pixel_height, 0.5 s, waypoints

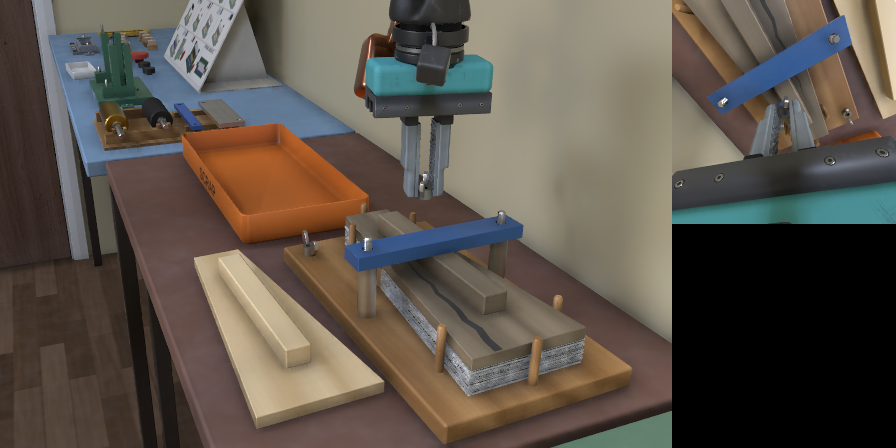R 87 258 693, 0 100 -1, -99 0 -15, 14. Camera 389, 0 40 92, 100 0 0

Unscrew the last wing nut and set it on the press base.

R352190121500629499486
